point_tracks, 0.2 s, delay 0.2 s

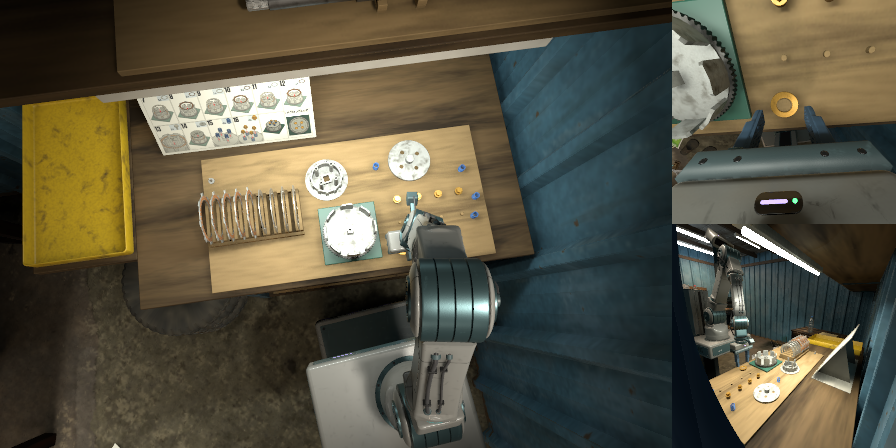R 172 56 1081, -1 20 98, 99 -14 3, 54. Base. Camera 1128, 0 -19 -98
0: (412.6, 237.3, 0.963)
1: (389.3, 247.3, 1.080)
2: (418.3, 243.1, 1.082)
base: (0.000, 0.000, 0.000)

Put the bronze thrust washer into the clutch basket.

0: (411.6, 236.8, 0.970)
1: (388.6, 246.6, 1.087)
2: (417.4, 242.5, 1.089)
